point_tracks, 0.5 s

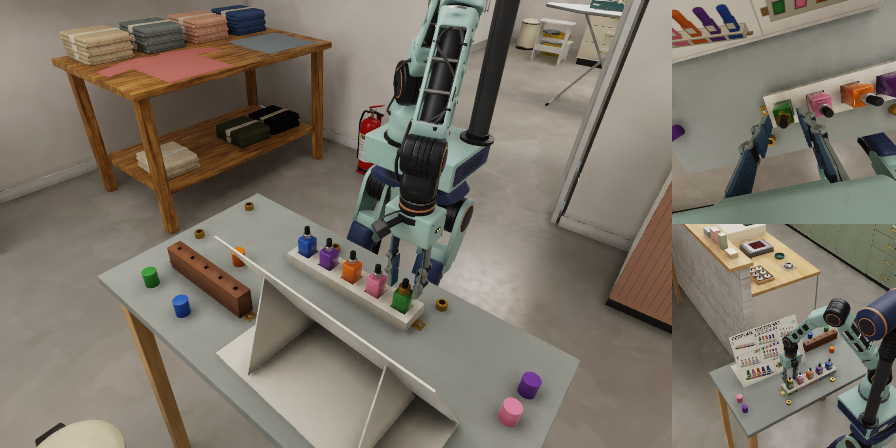R 140 117 881, -2 82 58, -77 -38 51, 46. Base. Camera 701, 2 -81 -58
0: (411.3, 233.2, 0.811)
1: (418.4, 288.1, 0.864)
2: (390.7, 273.5, 0.898)
base: (0.000, 0.000, 0.000)

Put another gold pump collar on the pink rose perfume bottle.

0: (433.7, 215.9, 0.800)
1: (439.5, 272.6, 0.853)
2: (410.7, 258.4, 0.886)
